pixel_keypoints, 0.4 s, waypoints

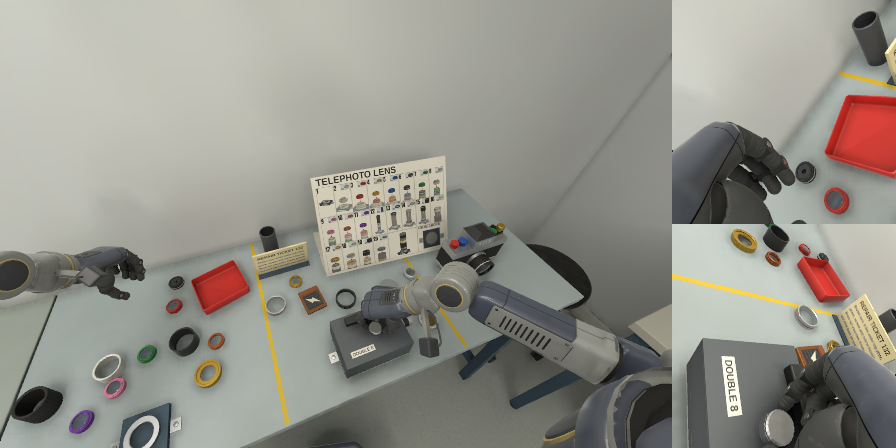R 90 239 623, 0 71 71, -96 -21 21, 19, tips 14 24 124, 15 70 125, 7 45 69, -10 42 62, -22 41 56. L -445 132 587, 0 70 71, -6 71 -70, 31, tips 15 -24 124, 21 -69 125, 4 -70 125, -12 -70 122, -28 -72 110. Base. Camera 702, 0 -71 -71

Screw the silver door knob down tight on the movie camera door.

R544614501543654503533650499t483510500i517491500m500500499r500500500l501500499 L261537501288607497303572505t500501500i500499500m500499500r500500500l500500500 B500500500
